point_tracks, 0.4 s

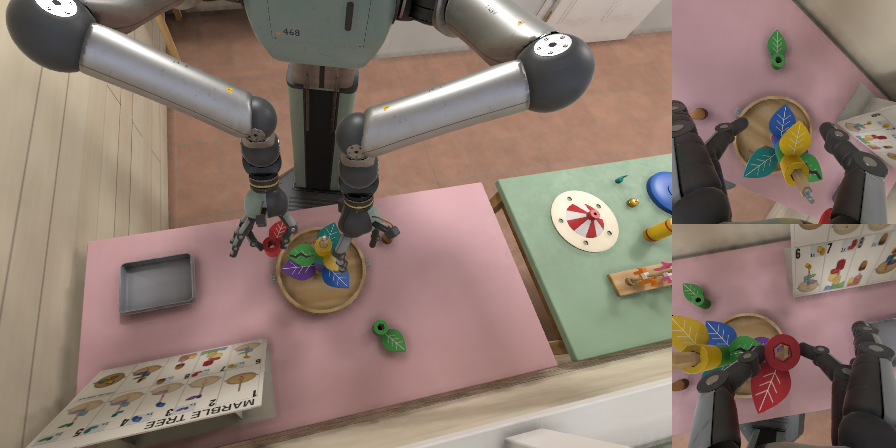R -150 45 809, -2 84 55, -99 5 -11, 32, tips 0 -28 144, 23 82 144, 0 23 146, -23 86 142. L 51 68 803, 4 74 68, -71 50 -50, 83, tips 0 51 145, 23 -103 129, 0 -49 146, -23 -102 129. Base. Camera 1790, 7 -40 -91
0: (265.0, 197.0, 0.743)
1: (281.3, 242.0, 0.812)
2: (258.2, 243.4, 0.806)
3: (0.000, -0.028, 0.144)
4: (0.023, 0.082, 0.144)
5: (0.000, 0.023, 0.146)
6: (-0.023, 0.086, 0.142)
10: (357.5, 212.9, 0.721)
11: (341.6, 265.3, 0.777)
12: (372.2, 240.8, 0.828)
13: (0.000, 0.051, 0.145)
14: (0.023, -0.103, 0.129)
15: (0.000, -0.049, 0.146)
16: (-0.023, -0.102, 0.129)
base: (0.000, 0.000, 0.000)

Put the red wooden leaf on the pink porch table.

0: (246.1, 230.0, 0.783)
1: (259.9, 270.7, 0.851)
2: (244.1, 271.7, 0.847)
3: (0.000, 0.000, 0.134)
4: (0.023, 0.081, 0.144)
5: (0.000, -0.021, 0.122)
10: (328.3, 207.1, 0.714)
11: (310.9, 258.8, 0.771)
12: (353.3, 244.3, 0.801)
13: (0.000, 0.052, 0.145)
14: (0.023, -0.102, 0.130)
15: (0.000, -0.050, 0.146)
16: (-0.023, -0.102, 0.130)
